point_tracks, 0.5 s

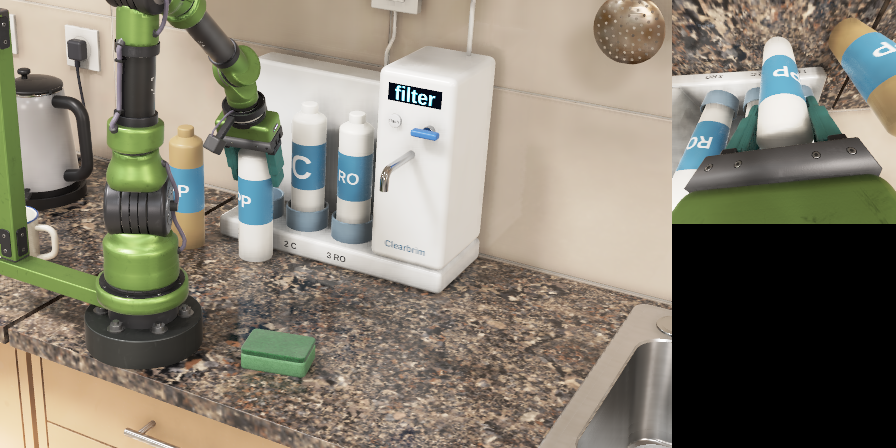R -130 -84 1868, 10 71 69, -93 -17 31, 61. Camera 831, 3 -91 -40
0: (245.6, 116.4, 1.784)
1: (279.1, 176.3, 1.855)
2: (234.8, 168.7, 1.880)

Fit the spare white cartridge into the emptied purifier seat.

0: (245.5, 100.9, 1.774)
1: (276.2, 161.2, 1.846)
2: (237.5, 154.7, 1.868)
